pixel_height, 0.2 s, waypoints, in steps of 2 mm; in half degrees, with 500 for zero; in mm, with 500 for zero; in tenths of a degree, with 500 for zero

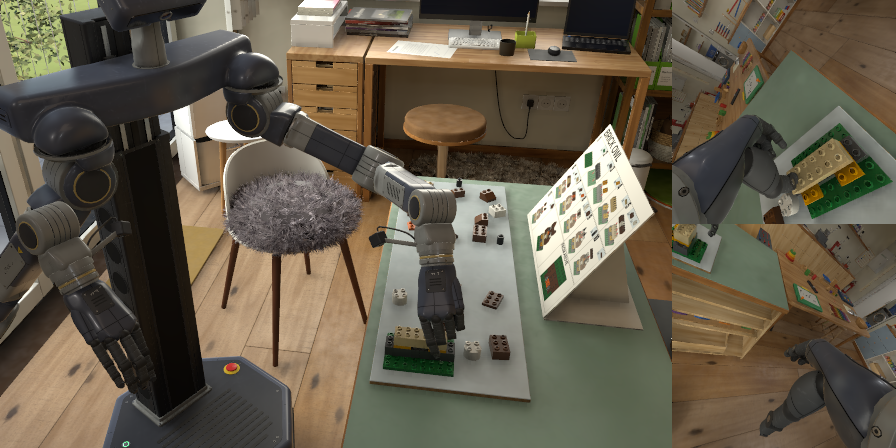R -335 707 763, 0 100 0, 76 0 -64, 96, tips 15 -12 123, 21 106 124, 4 106 125, -13 107 122, -28 104 102. L 176 768 876, 20 98 -1, 16 -2 99, 25, tips 13 -18 124, 15 -74 125, 6 -43 74, -10 -40 66, -21 -39 59. Base. Camera 1601, 0 51 86, 100 0 0

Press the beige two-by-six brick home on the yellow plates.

R125360447500500500500 L437340416499500501499t503498500i500500500m499500500r500500499l501500500 B500500500
